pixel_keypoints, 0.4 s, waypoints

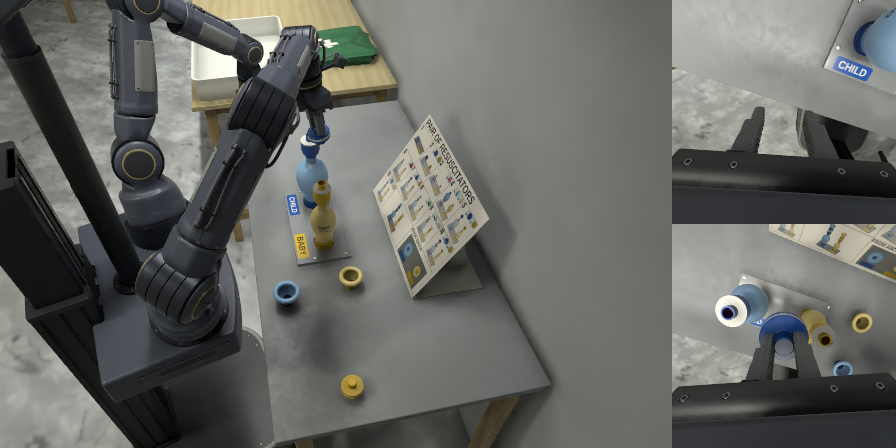R -45 -237 1184, 14 63 77, 57 58 -58, 20. L -227 -293 1411, 2 69 72, 44 64 -63, 42. Base. Camera 1749, -1 -70 -72

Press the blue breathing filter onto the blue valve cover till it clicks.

R461277554467332548473340554 L416293500 B500500500
